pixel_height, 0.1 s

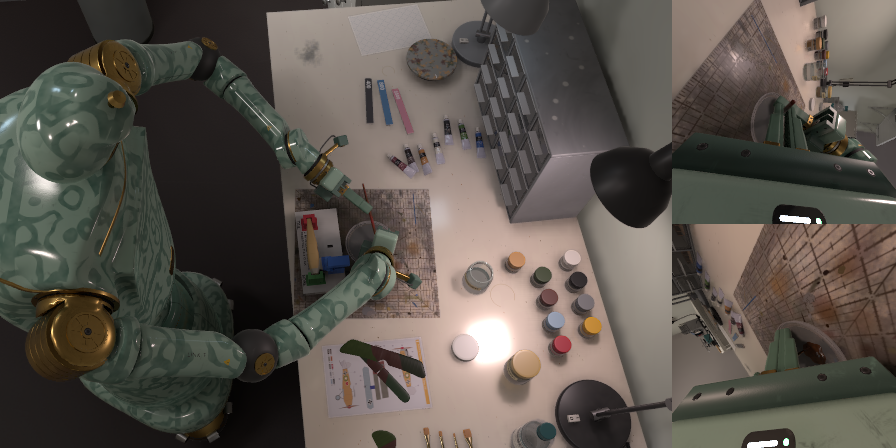R 156 1337 611, 23 67 70, -21 74 -64, 0. L 104 1289 666, 78 45 -44, 16 -82 -55, 4. Base. Camera 1354, 3 90 44, 100 -3 0

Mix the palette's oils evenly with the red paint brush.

R385239009498500501500 L357202064501500501496 B500500500
